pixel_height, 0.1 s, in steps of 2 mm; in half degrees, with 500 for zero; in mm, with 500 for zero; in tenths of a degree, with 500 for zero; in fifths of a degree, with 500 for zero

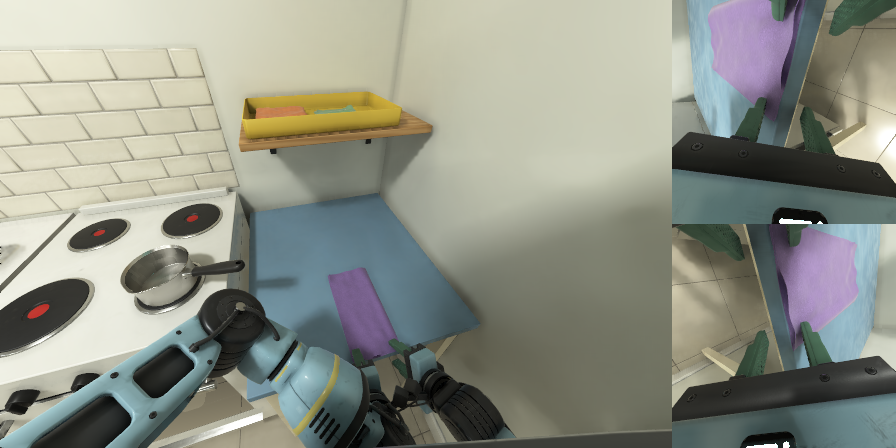R 152 615 222, -34 63 70, -19 -77 61, 43. L 55 616 198, -11 63 77, 17 77 -61, 45. Base. Head -3 40. Camera 1408, 0 64 76, 100 0 0

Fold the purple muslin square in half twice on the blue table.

R396355396502500501490 L358367395501500500489 B500500500
